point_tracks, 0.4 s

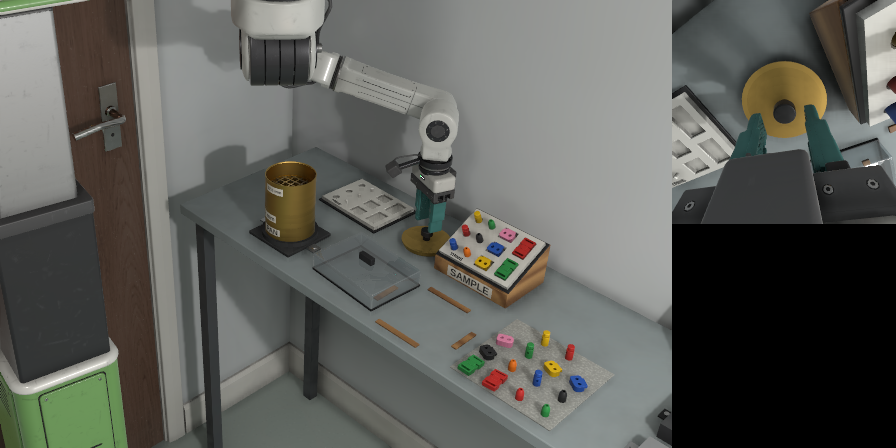R 193 -9 1911, -4 84 54, 43 50 -75, 42. Base. Camera 1076, 4 -84 -54
0: (433.0, 168.6, 1.846)
1: (420.2, 211.5, 1.934)
2: (435.2, 226.4, 1.887)
base: (0.000, 0.000, 0.000)

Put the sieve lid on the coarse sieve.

0: (431.6, 180.7, 1.861)
1: (418.9, 222.7, 1.949)
2: (433.8, 237.8, 1.902)
